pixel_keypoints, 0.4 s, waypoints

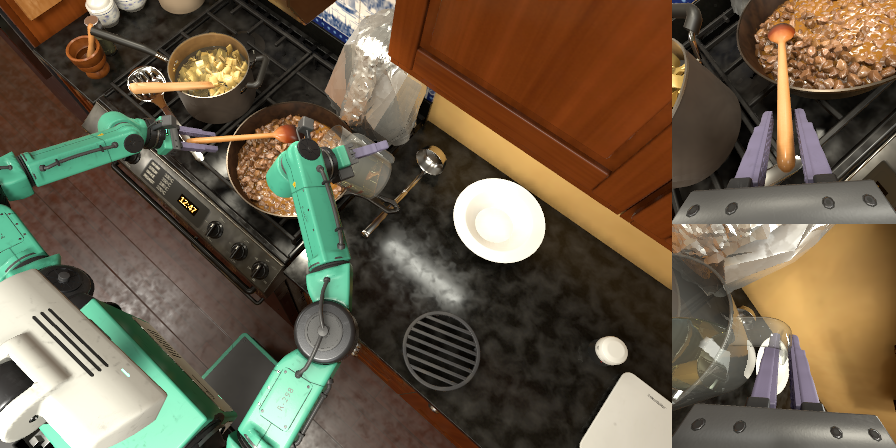R 89 -158 936, 76 -31 57, 56 -15 -82, 10. L -316 -207 1148, 68 -2 73, 23 95 -19, 26. Camera 1097, 0 -37 -93

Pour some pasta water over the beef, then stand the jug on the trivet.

R486403511531383496536378503 L330368500377389500373364500
